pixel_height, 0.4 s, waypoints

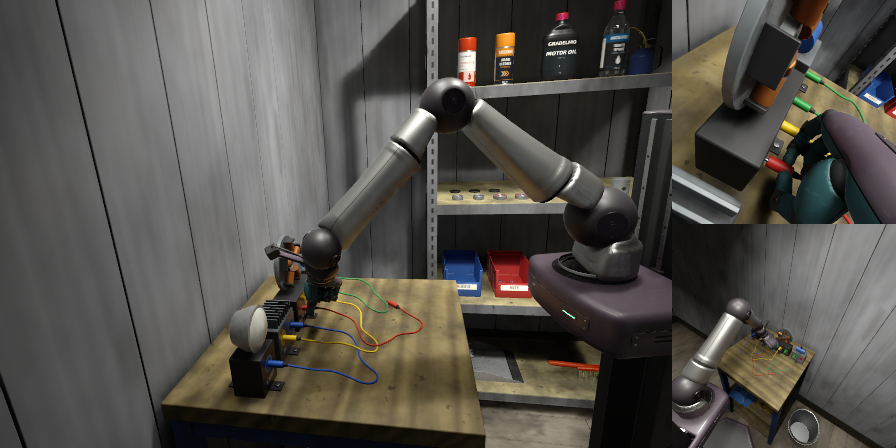R -87 458 837, -22 98 4, 15 0 99, 0, tips 17 38 105, 18 59 106, 6 45 63, -10 43 56, -22 41 51. Base. Camera 498, -2 29 96, 100 7 0

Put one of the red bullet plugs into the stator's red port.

R308311042500499500500t502515492i505482486m500500500r500500500l501500501 B500500500
